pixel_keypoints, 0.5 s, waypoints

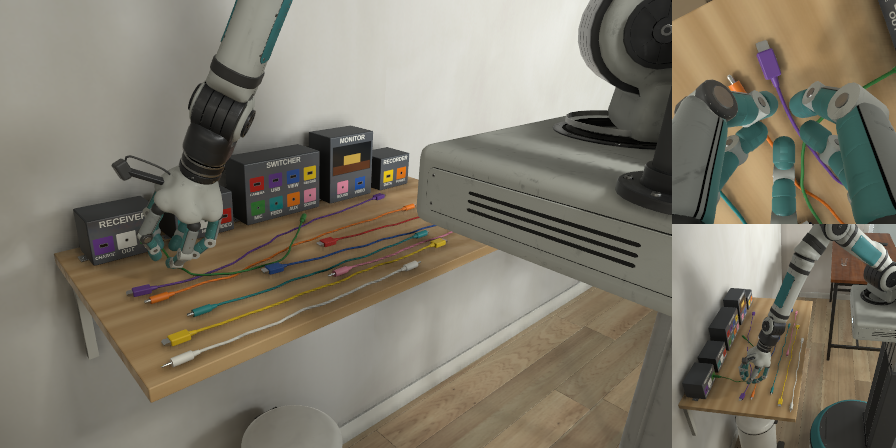R -260 41 798, -44 76 48, 63 -12 77, 26, tips 0 -21 146, 20 -6 146, 12 17 146, -12 17 147, -20 -6 147. Base. Camera 1336, 1 -93 -38

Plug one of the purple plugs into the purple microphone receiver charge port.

R361444519323541506343534506t500500500i499500500m500500500r500500500l499500500 B500500500
